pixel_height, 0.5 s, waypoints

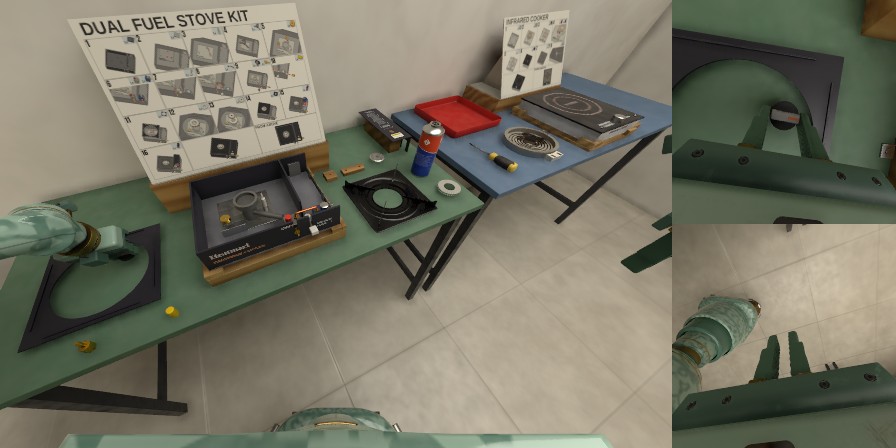R 429 286 176, 1 100 0, 94 -1 34, 14. L -544 513 335, -15 92 36, 93 1 36, 37. Base. Head 0 50. Camera 544, 0 76 64, 100 0 0

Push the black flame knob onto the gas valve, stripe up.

R641259257 L125257015500500500490 B500500500
